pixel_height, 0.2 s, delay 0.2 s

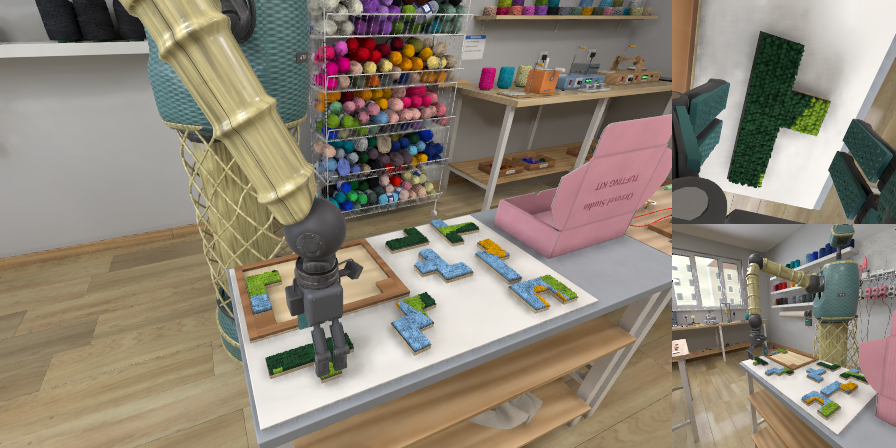R -29 474 398, 1 100 0, 36 0 -93, 93. Camera 537, 0 51 86, 100 1 0

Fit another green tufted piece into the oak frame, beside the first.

R320350040
